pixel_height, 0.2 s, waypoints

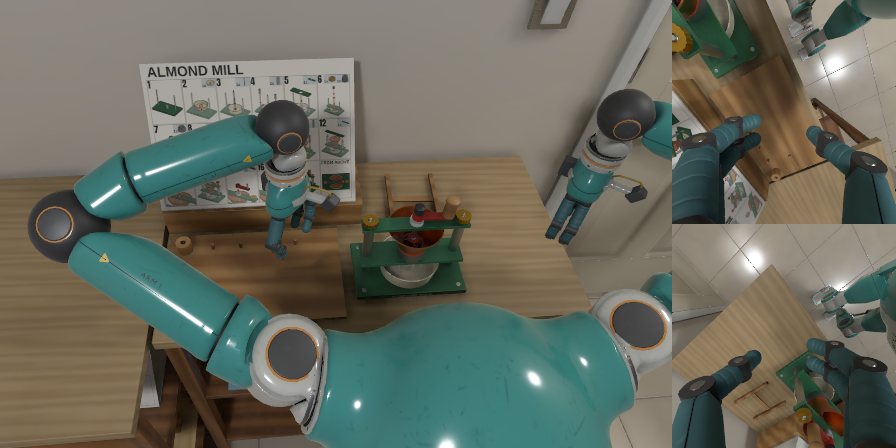R 416 666 565, 0 100 0, -52 0 -86, 50, tips 0 -34 145, 12 33 146, -12 33 147. L -61 666 523, 0 100 -1, -42 0 -91, 50, tips 0 34 146, 12 -33 147, -12 -33 147. Base. Camera 890, 2 77 64, 100 -2 0

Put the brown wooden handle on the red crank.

done
